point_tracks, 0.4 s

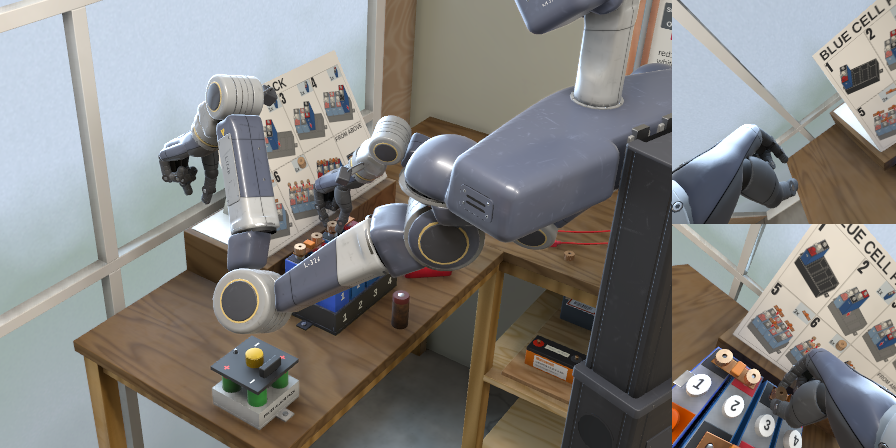R -6 -2 1802, -1 85 52, -80 -32 51, 7, tips 17 31 125, 15 61 126, 7 45 69, -10 42 61, -22 40 56. L -231 -54 1542, -1 85 52, 78 33 -52, 14, tips 15 -26 125, 15 -67 125, 6 -44 74, -10 -40 66, -22 -39 59. Base. Camera 1085, 1 -85 -52
0: (332.4, 167.4, 1.740)
1: (337.3, 224.4, 1.795)
2: (326.3, 220.0, 1.809)
3: (0.017, 0.031, 0.125)
4: (0.015, 0.061, 0.126)
5: (0.007, 0.045, 0.069)
6: (-0.010, 0.042, 0.061)
7: (-0.022, 0.040, 0.056)
10: (190.8, 125.1, 1.479)
11: (202.9, 193.9, 1.533)
12: (188.5, 187.4, 1.551)
13: (0.015, -0.026, 0.125)
14: (0.015, -0.067, 0.125)
15: (0.006, -0.044, 0.074)
16: (-0.010, -0.040, 0.066)
17: (-0.022, -0.039, 0.059)
base: (0.000, 0.000, 0.000)

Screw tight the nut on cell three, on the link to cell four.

0: (332.5, 167.6, 1.740)
1: (338.9, 225.1, 1.793)
2: (325.1, 219.7, 1.811)
3: (0.011, 0.027, 0.124)
4: (0.021, 0.065, 0.126)
7: (-0.022, 0.041, 0.056)
10: (191.0, 125.0, 1.479)
11: (203.0, 193.8, 1.533)
12: (188.7, 187.3, 1.551)
13: (0.016, -0.026, 0.125)
17: (-0.021, -0.039, 0.059)
